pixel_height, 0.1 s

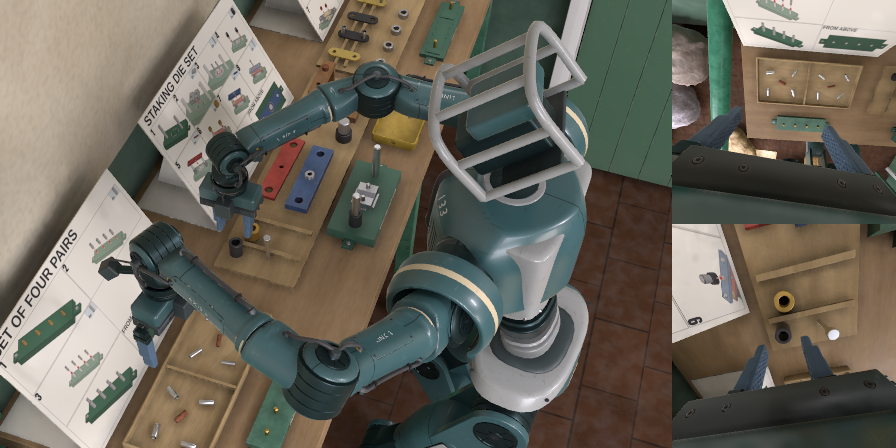R -163 1517 1234, 1 100 0, 95 -1 -31, 46. L -227 1326 868, 0 100 0, 46 0 89, 110. Base. Camera 1608, 2 77 63, 100 -2 0

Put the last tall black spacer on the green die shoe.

R234230079500500501500 L171329282 B500500500
